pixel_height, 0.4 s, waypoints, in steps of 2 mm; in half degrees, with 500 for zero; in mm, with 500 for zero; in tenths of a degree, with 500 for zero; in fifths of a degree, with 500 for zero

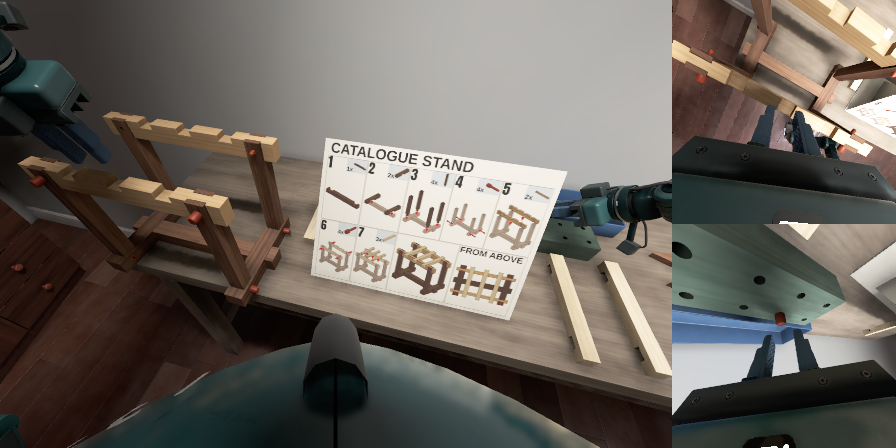R 503 462 463, -36 71 61, -86 0 -51, 27. L -350 223 336, 0 97 26, 100 0 0, 26. Base. Head 0 48. Camera 1350, 0 74 67, 100 0 0

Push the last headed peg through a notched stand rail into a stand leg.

R542216432500500500500 L087152564500500500501 E500499
